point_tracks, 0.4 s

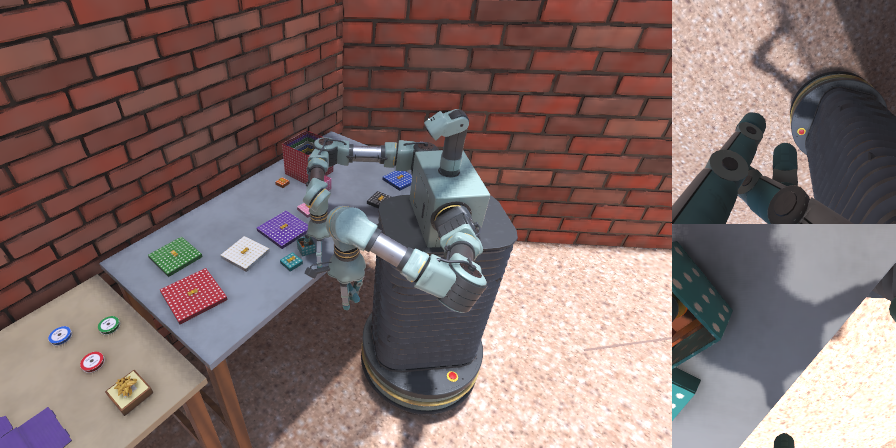R -45 101 1562, 7 80 60, 79 32 -52, 142, tips 0 -82 147, 71 41 147, -71 41 147. L 26 183 1106, 1 77 64, -76 -42 51, 32, tips 0 -34 130, 16 -14 157, -15 -7 155. Base. Camera 1936, -1 -77 -64
0: (319.2, 224.5, 1.490)
1: (305.4, 243.2, 1.605)
2: (340.3, 259.2, 1.520)
3: (0.000, -0.082, 0.147)
4: (0.071, 0.041, 0.147)
5: (-0.071, 0.041, 0.147)
10: (345.7, 261.2, 1.029)
11: (337.6, 289.6, 1.120)
12: (353.3, 299.7, 1.093)
13: (0.000, -0.034, 0.130)
14: (0.016, -0.014, 0.157)
15: (-0.015, -0.007, 0.155)
base: (0.000, 0.000, 0.000)

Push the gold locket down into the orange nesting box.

0: (317.2, 213.8, 1.465)
1: (303.6, 233.8, 1.579)
2: (338.9, 249.2, 1.494)
4: (0.071, 0.041, 0.146)
10: (345.7, 261.2, 1.029)
11: (337.5, 289.5, 1.120)
12: (353.3, 299.8, 1.093)
13: (0.000, -0.033, 0.130)
15: (-0.015, -0.008, 0.155)
